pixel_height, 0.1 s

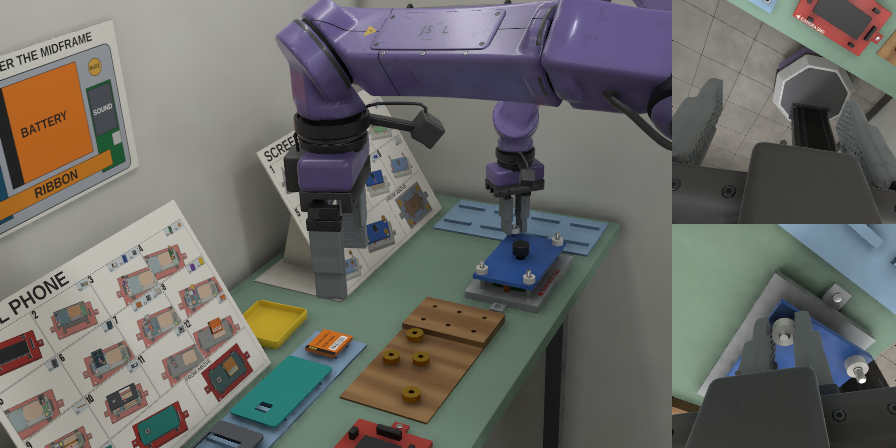R 277 734 1492, 0 100 1, 97 0 24, 19. L -23 408 778, 0 100 0, 21 0 98, 94. Base. Camera 803, -3 43 90, 100 7 0

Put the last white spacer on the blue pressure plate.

R513228060500500500481 L342259394
